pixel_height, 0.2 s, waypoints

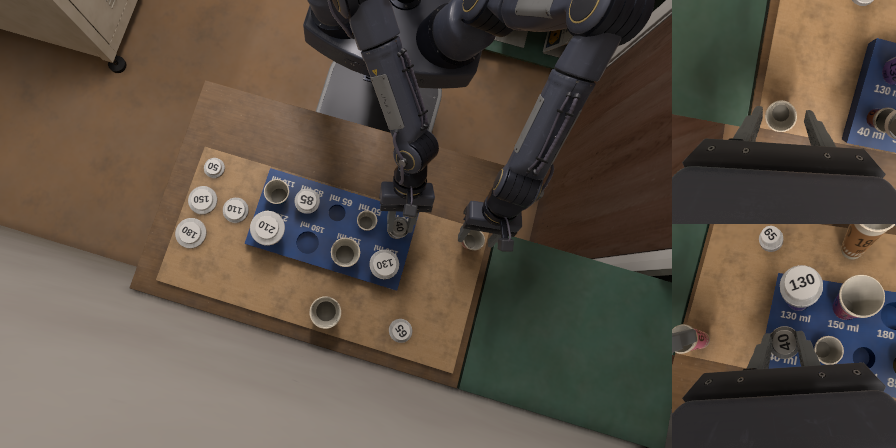R 152 1021 153, -3 85 -53, -100 -1 3, 35. L 331 1031 124, -7 94 -34, -99 -1 17, 60. Base. Camera 1119, 0 99 15, 100 0 0

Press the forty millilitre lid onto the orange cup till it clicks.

R399225094500500500498 L477238087500500499500 B500500500
